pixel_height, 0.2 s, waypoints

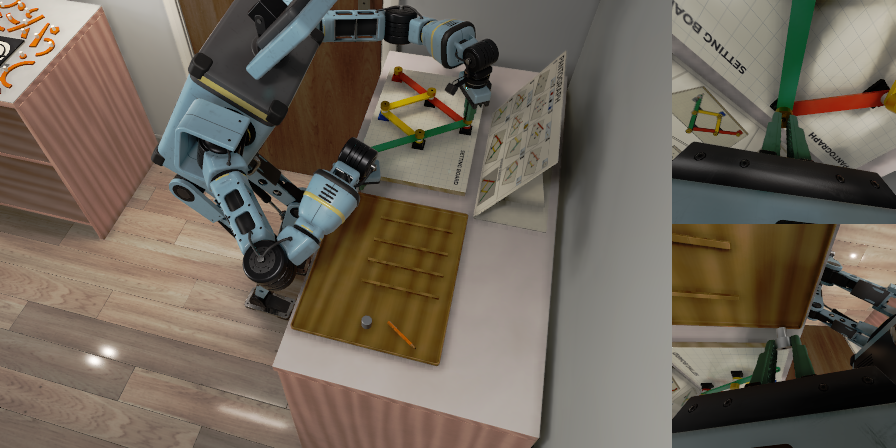R 6 1120 948, -3 92 39, -100 -1 -6, 21. L 344 1155 1238, 0 100 0, -28 0 96, 9. Base. Camera 1239, -3 80 59, 100 4 0

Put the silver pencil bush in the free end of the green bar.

R361171118518497501494 L467116076500500500499 B500500500
